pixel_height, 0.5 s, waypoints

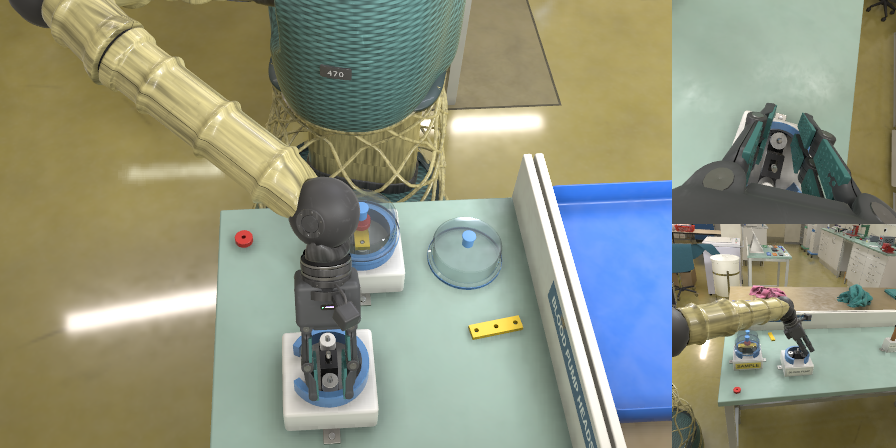R -11 953 471, 3 85 -53, -100 -1 -6, 32. Camera 1065, 0 80 61, 100 0 0

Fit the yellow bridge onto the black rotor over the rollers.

R342352164501488500500
